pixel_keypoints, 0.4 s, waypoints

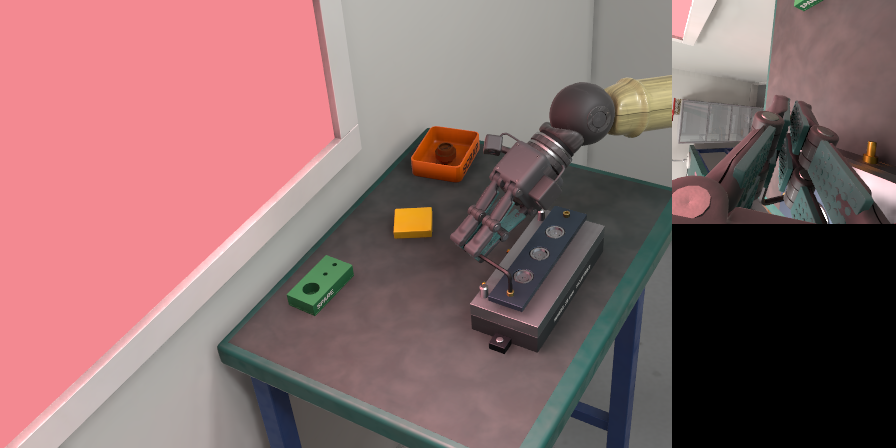R 188 24 1271, -65 76 1, 51 43 74, 4. Camera 1746, -13 -77 -62

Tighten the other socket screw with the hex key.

R698426498636518504642527501
